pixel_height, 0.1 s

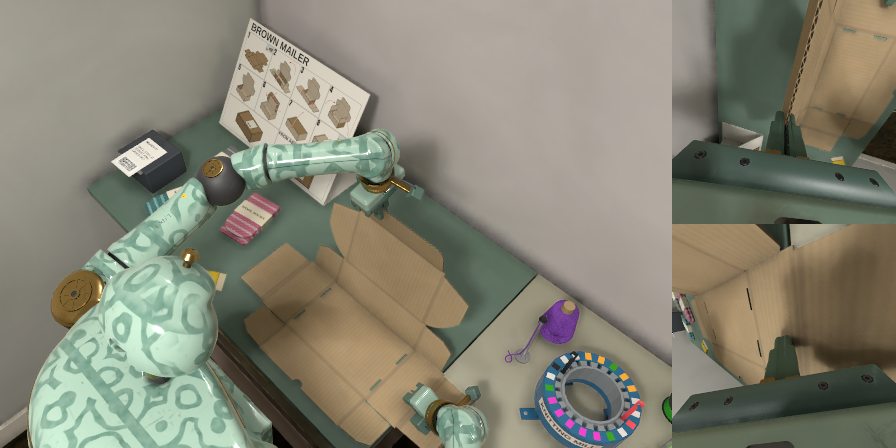R 165 1242 487, -36 75 56, 61 64 -46, 0. L 97 956 783, 13 98 14, -70 19 -69, 3. Base. Camera 1258, 0 79 62, 100 0 0

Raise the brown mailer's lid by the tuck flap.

R409400005498500499500 L380211301499500500531 B500500500
